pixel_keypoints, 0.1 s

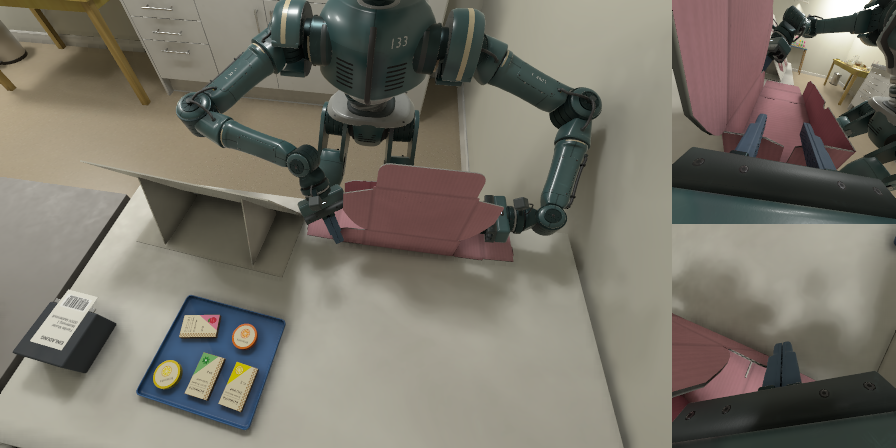R 4 33 798, 37 84 39, -90 43 -7, 0. L 294 -17 799, -96 -4 27, 19 -81 55, 48. Base. Camera 738, -1 -55 -83

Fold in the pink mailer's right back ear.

R482453513507511507498518508 L668491501615472504615507499 B500500500
